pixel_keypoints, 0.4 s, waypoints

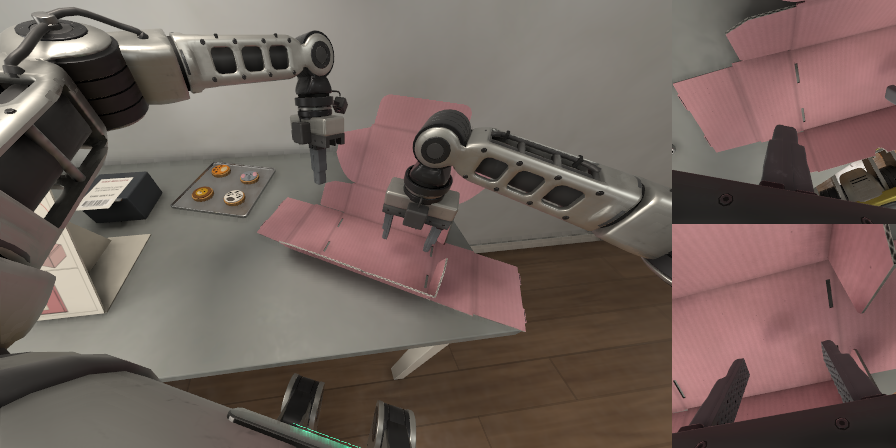R 142 29 452, 1 68 74, 92 29 -28, 72. L -34 -100 481, 3 85 52, 66 37 -65, 0. Base. Head 15 48. Camera 418, 0 -67 -74

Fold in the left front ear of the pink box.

R577487602544534581585554586 L427324367442430386437427389 B500500500
